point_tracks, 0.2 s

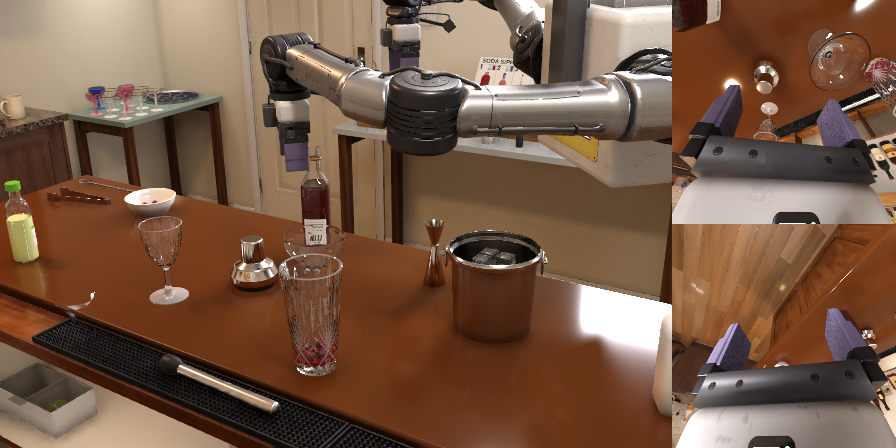R 149 -337 1722, 4 93 36, 16 35 -92, 94. L -74 -119 1366, 4 93 36, 15 35 -92, 94. Base. Camera 629, -4 -93 -36
0: (402.1, 14.0, 1.678)
1: (396.5, 65.8, 1.774)
2: (408.9, 74.5, 1.669)
10: (288.8, 86.5, 1.323)
11: (296.4, 163.8, 1.313)
12: (289.6, 146.4, 1.418)
base: (0.000, 0.000, 0.000)

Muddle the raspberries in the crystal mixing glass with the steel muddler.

0: (402.1, 14.0, 1.678)
1: (396.5, 65.8, 1.774)
2: (408.9, 74.4, 1.669)
10: (290.1, 86.8, 1.323)
11: (294.4, 163.9, 1.307)
12: (292.2, 148.4, 1.415)
